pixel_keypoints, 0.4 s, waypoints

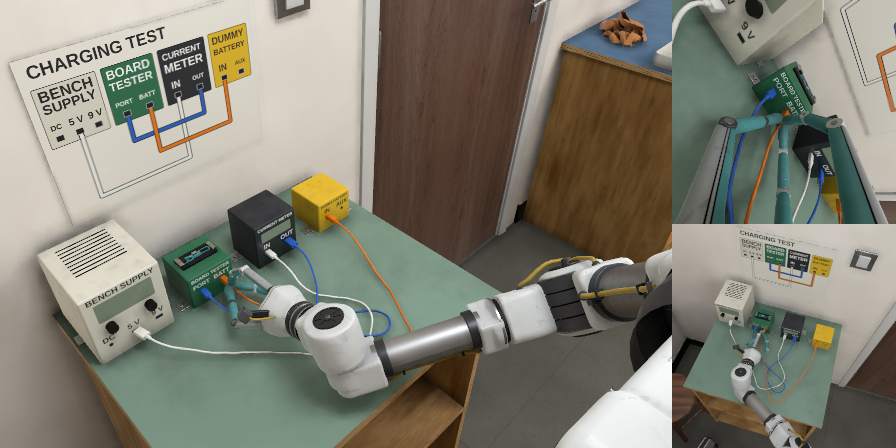R -189 112 1048, -65 -18 74, 51 -83 24, 2, tips 0 -9 199, 3 2 197, -8 3 199. Camera 1593, -1 -77 -64

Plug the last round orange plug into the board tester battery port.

R433616500391602497402574502t500487500i515509502m491507501
